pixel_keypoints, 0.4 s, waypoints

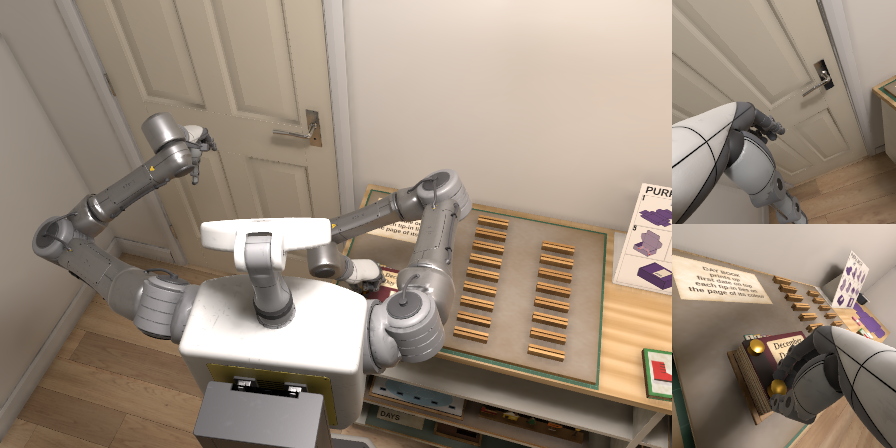R 80 174 1694, 6 62 78, 95 -27 15, 17, tips 16 33 134, 26 67 135, 7 66 134, -11 44 63. L -342 -158 1603, 6 63 78, -15 77 -61, 104, tips 9 10 133, 25 -112 135, 7 -113 135, -11 -113 131. Base. Camera 1523, -6 -63 -78

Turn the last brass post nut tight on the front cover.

R526555501524590505530595497t501514496i498491497m500494498r500502498 L357356500 B500500500
